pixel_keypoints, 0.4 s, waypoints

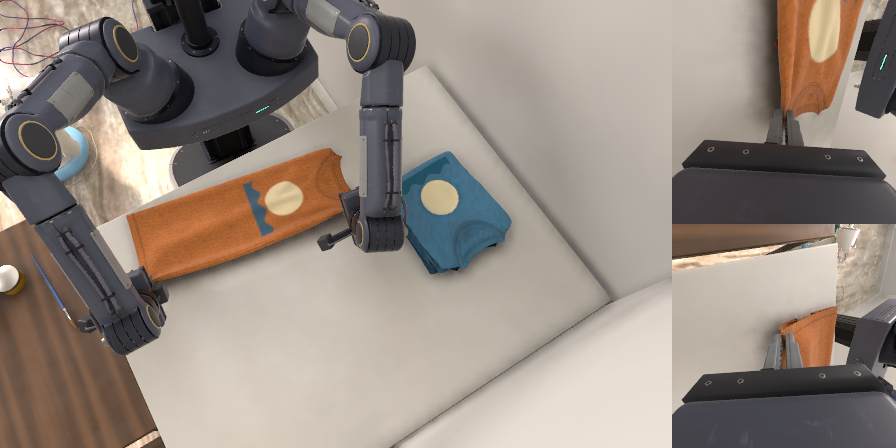R -379 119 1038, -23 -21 95, -30 -91 -28, 5. L 24 -33 1105, -24 -22 95, -30 -91 -28, 4. Base. Camera 1880, 2 -37 -93

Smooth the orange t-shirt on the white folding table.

R310635511319608510313588507 L530509511512482508514492507 B499500500
